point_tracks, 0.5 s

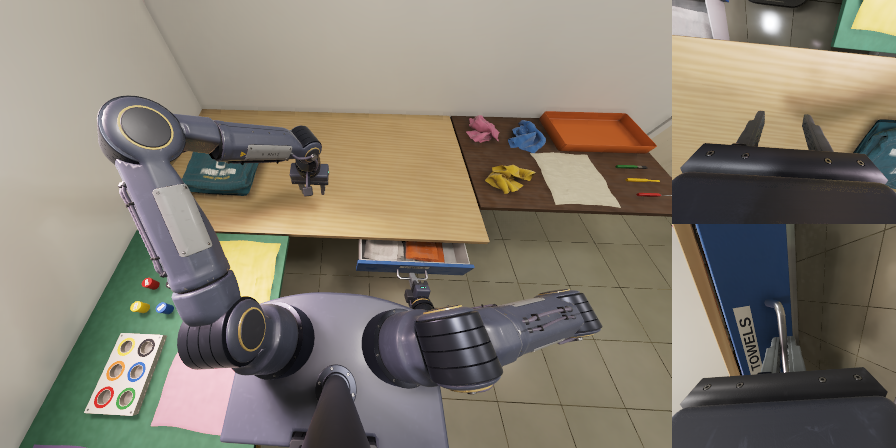R 294 208 880, 5 -49 87, -2 87 49, 10. L -77 -114 768, 1 37 93, -100 -4 2, 54. Base. Head 3 60. Camera 1544, 0 -49 -87
0: (419.6, 301.3, 0.776)
1: (411.7, 273.9, 0.873)
2: (410.3, 279.7, 0.887)
10: (308.1, 168.5, 0.657)
11: (301.3, 189.0, 0.769)
12: (323.2, 189.8, 0.768)
base: (0.000, 0.000, 0.000)
head: (0.051, 1.052)

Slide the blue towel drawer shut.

0: (417.9, 287.6, 0.799)
1: (410.2, 263.1, 0.898)
2: (409.2, 267.0, 0.908)
10: (308.1, 168.4, 0.657)
11: (301.4, 189.0, 0.769)
12: (323.3, 189.8, 0.768)
head: (0.054, 1.052)
